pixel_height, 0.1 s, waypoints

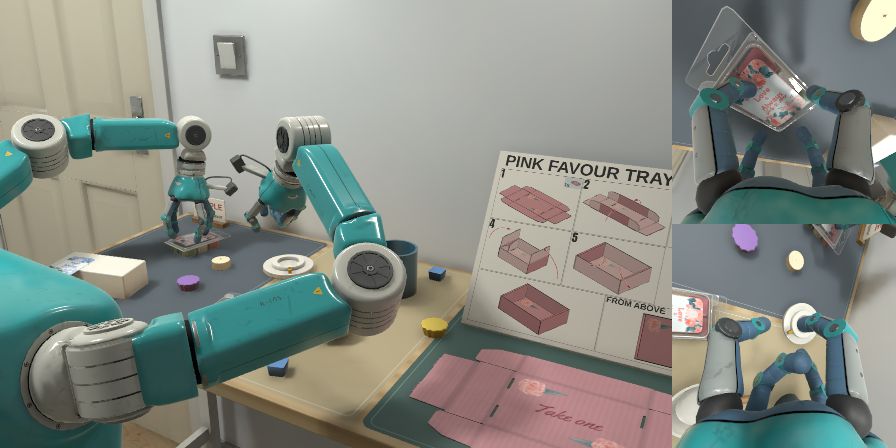R -122 401 1085, -32 83 47, 83 0 56, 43, tips 0 -28 123, 28 0 123, 0 28 123, 17 0 79. L -329 496 1291, -14 98 -13, 72 1 -70, 66, tips 0 40 123, 46 0 122, 0 -39 123, -30 0 121. Base. Camera 540, -1 35 94, 100 2 0

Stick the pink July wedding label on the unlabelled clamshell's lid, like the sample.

R271222138499498500501t500500500i500500501m500500500r500500500 L183227056501500500506t500503500i496500502m500496500r487500501 B500500500
